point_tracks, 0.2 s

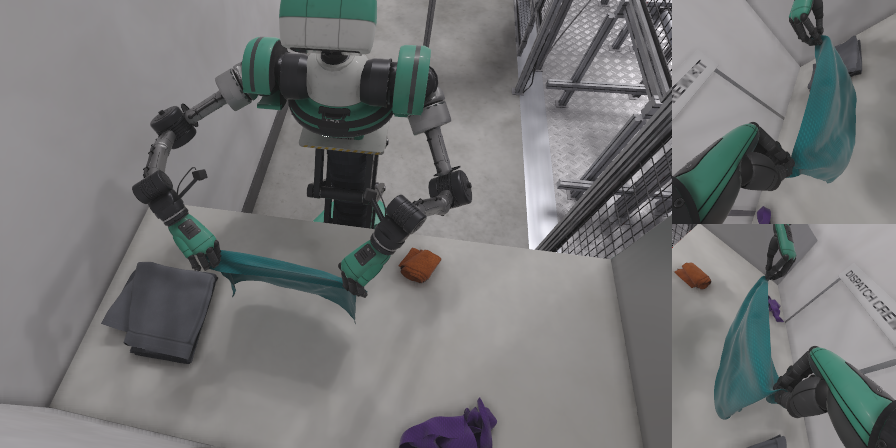R -301 85 927, 5 63 77, 74 49 -45, 0, tips 14 40 124, 21 50 126, 4 50 125, -13 47 122, -28 49 109. L 46 133 869, 4 62 78, 88 -40 27, 0, tips 14 -44 123, 22 -51 126, 3 -49 127, -13 -47 122, -28 -49 110. Base. Camera 1950, -8 -49 -87
0: (196.9, 227.2, 0.835)
1: (210.8, 255.4, 0.932)
2: (215.7, 259.7, 0.923)
3: (0.014, 0.040, 0.124)
4: (0.021, 0.050, 0.126)
5: (0.004, 0.050, 0.125)
6: (-0.013, 0.047, 0.122)
7: (-0.028, 0.049, 0.109)
10: (355.0, 251.5, 0.775)
11: (358.8, 278.7, 0.872)
12: (351.3, 282.5, 0.866)
13: (0.014, -0.044, 0.123)
14: (0.022, -0.051, 0.126)
15: (0.003, -0.049, 0.127)
16: (-0.013, -0.047, 0.122)
17: (-0.028, -0.049, 0.110)
base: (0.000, 0.000, 0.000)

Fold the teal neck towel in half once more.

0: (197.3, 227.3, 0.836)
1: (210.7, 255.7, 0.933)
2: (216.3, 259.3, 0.925)
3: (0.020, 0.077, 0.103)
4: (0.018, 0.026, 0.113)
5: (0.004, 0.040, 0.119)
6: (-0.013, 0.048, 0.122)
10: (354.8, 251.9, 0.776)
11: (358.9, 279.3, 0.872)
12: (351.1, 282.5, 0.868)
13: (0.020, -0.079, 0.102)
14: (0.018, -0.028, 0.114)
15: (0.005, -0.036, 0.119)
